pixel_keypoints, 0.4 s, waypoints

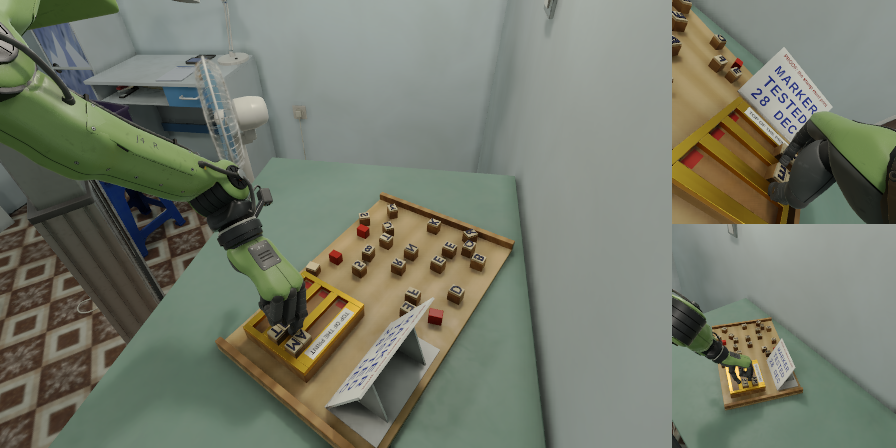R -81 150 584, 0 89 45, 76 29 -58, 14, tips 17 26 124, 16 66 125, 7 45 64, -11 43 56. Base. Camera 1361, -8 -76 -64

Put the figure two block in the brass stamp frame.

R442523486439621486457636483t499498500i499504500m500499506r500499505 B500500500
